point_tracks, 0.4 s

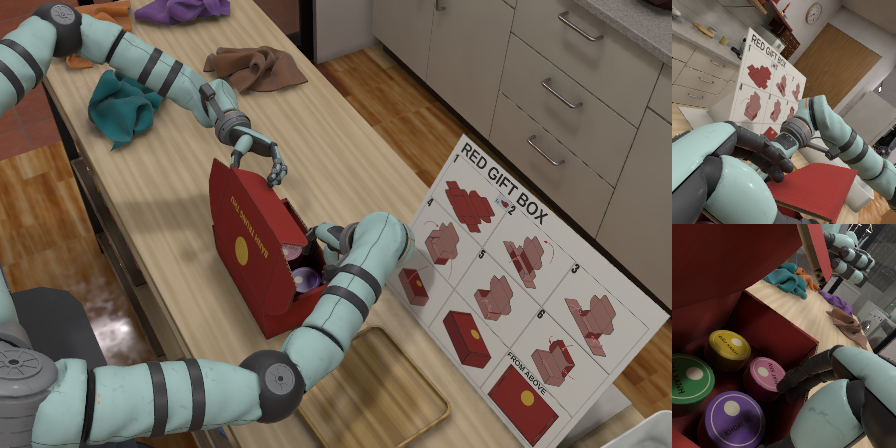R -31 68 1275, -28 64 71, -44 -75 50, 53, tips 13 6 105, 18 72 106, 4 73 105. L -135 -79 1243, -6 79 -61, -100 -9 -2, 44, tips 12 -10 104, 17 -66 106, 4 -67 105. Base. Camera 1897, 0 -68 -74
0: (336.3, 217.2, 1.190)
1: (326.0, 279.6, 1.257)
2: (307.4, 246.5, 1.293)
3: (0.013, 0.006, 0.105)
4: (0.018, 0.072, 0.106)
5: (0.004, 0.073, 0.105)
10: (262.6, 124.6, 1.316)
11: (234.5, 173.7, 1.242)
12: (272.7, 177.4, 1.243)
13: (0.012, -0.010, 0.104)
14: (0.017, -0.066, 0.106)
15: (0.004, -0.067, 0.105)
base: (0.000, 0.000, 0.000)

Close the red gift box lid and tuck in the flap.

0: (336.7, 214.9, 1.187)
1: (326.4, 277.7, 1.254)
2: (307.8, 244.4, 1.291)
5: (0.003, 0.072, 0.105)
10: (262.0, 123.5, 1.317)
11: (233.6, 173.1, 1.244)
12: (272.5, 176.4, 1.245)
13: (0.014, -0.008, 0.105)
14: (0.018, -0.067, 0.106)
15: (0.002, -0.065, 0.106)
